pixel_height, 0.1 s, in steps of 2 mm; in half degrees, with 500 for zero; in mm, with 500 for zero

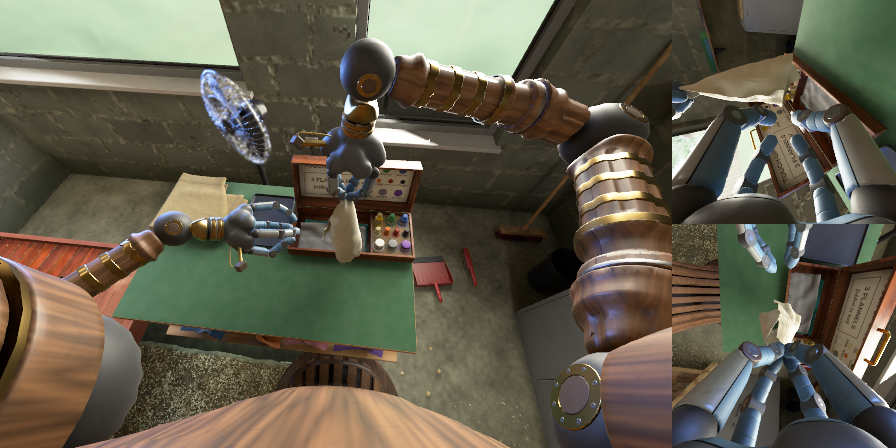R 23 487 400, -8 100 1, 67 5 74, 1, tips 0 -10 179, 8 0 179, -1 10 180, -13 0 179. L -131 638 385, 87 42 25, -10 65 -76, 37, tips 0 28 178, 28 0 178, 0 -28 179, -28 0 179. Camera 1710, 0 85 53, 100 0 0

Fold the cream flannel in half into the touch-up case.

R344188611499515500499t500525483i465500473m501463472r536500473 L290226536500494499502t500501500i501500500m500499500r499500500
